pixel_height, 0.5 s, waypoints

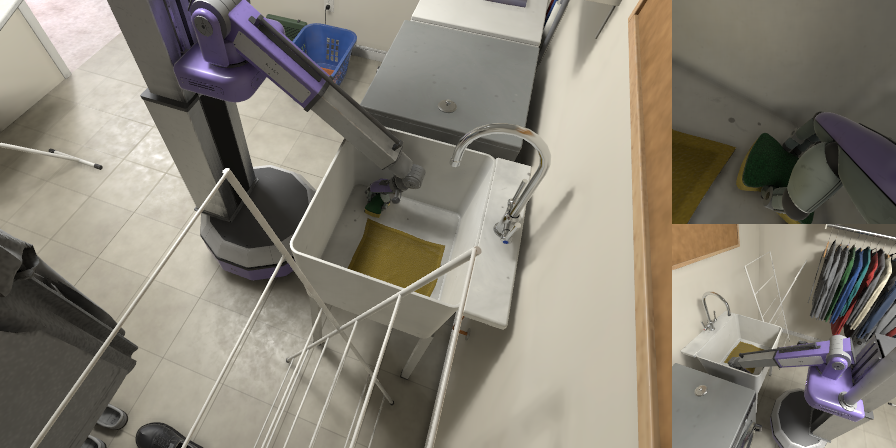R 153 1239 905, -6 99 -9, -84 0 54, 39, tips 17 17 122, 21 70 123, 4 72 123, -13 69 120, -28 69 108. Camera 1261, 0 84 55, 100 0 0

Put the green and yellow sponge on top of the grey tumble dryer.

R375201035500501500489t498504499i500496499m500498500r500496499l500498500
